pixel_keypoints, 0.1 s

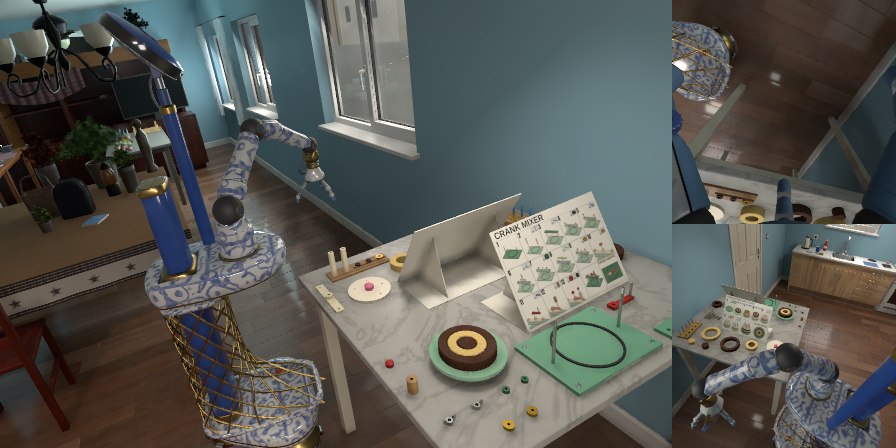R -82 -125 2064, 15 89 42, 94 -26 21, 142, tips 0 -98 136, 85 49 136, -85 49 136. Base. Camera 876, -16 -90 -41

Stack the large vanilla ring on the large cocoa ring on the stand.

R477423500t500500500i500500501m500500500 B514540445
